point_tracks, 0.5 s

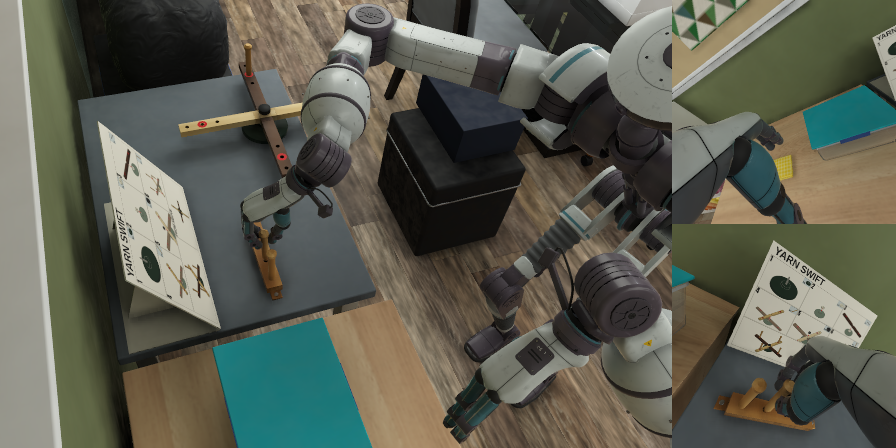R -154 30 1366, -8 61 79, -99 1 -11, 2, tips 21 46 153, 34 75 155, 8 61 153. L 230 258 922, -7 61 79, 82 -41 40, 119, tips 22 14 152, 30 -130 154, 6 -130 154. Base. Camera 1210, 8 -62 -78
0: (264.2, 201.7, 1.272)
1: (269.8, 236.6, 1.367)
2: (259.8, 236.7, 1.365)
3: (0.021, 0.046, 0.153)
4: (0.034, 0.075, 0.155)
5: (0.008, 0.061, 0.153)
10: (514.6, 361.6, 0.827)
11: (522.9, 373.0, 0.950)
12: (455.6, 422.3, 0.894)
13: (0.022, 0.014, 0.152)
14: (0.030, -0.130, 0.154)
15: (0.006, -0.130, 0.154)
base: (0.000, 0.000, 0.000)

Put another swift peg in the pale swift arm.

0: (255.3, 171.3, 1.261)
1: (261.2, 208.6, 1.356)
2: (252.0, 208.7, 1.354)
3: (0.023, 0.049, 0.151)
4: (0.033, 0.070, 0.153)
10: (514.7, 361.6, 0.827)
11: (523.0, 372.9, 0.950)
12: (455.6, 422.3, 0.894)
